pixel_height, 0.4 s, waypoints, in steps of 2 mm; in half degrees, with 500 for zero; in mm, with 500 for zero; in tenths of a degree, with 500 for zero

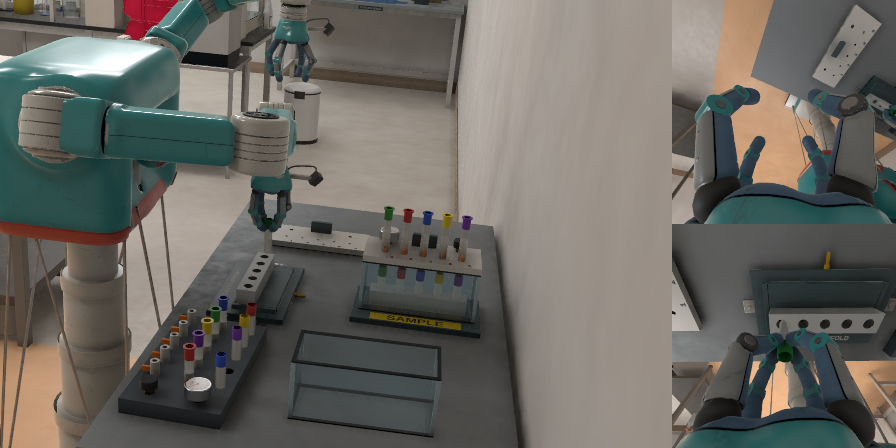R -85 614 1587, 0 100 0, -80 0 -60, 10, tips 0 -10 123, 12 0 123, 0 13 123, -12 0 123. L -78 387 1970, -1 100 0, 89 1 -46, 71, tips 0 42 123, 42 0 123, 0 -42 123, -42 0 123. Base. Camera 1555, 3 36 93, 100 -8 0

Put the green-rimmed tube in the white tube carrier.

R265232460500500500490t500514492i484502491m501479487r518502489 L288073584500500500501t500501500i500500500m500500500r499500500
